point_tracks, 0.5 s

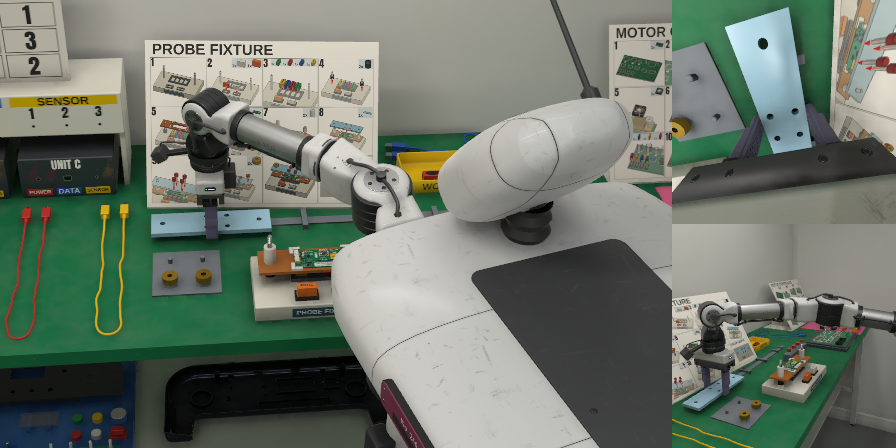R -221 -6 1985, -3 80 59, -12 -59 80, 57. Camera 1205, 3 -80 -60
0: (208.0, 163.1, 1.914)
1: (211.0, 232.8, 1.954)
2: (209.7, 207.0, 2.016)

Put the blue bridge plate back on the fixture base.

0: (207.9, 154.1, 1.902)
1: (210.8, 222.7, 1.946)
2: (209.7, 200.3, 2.000)
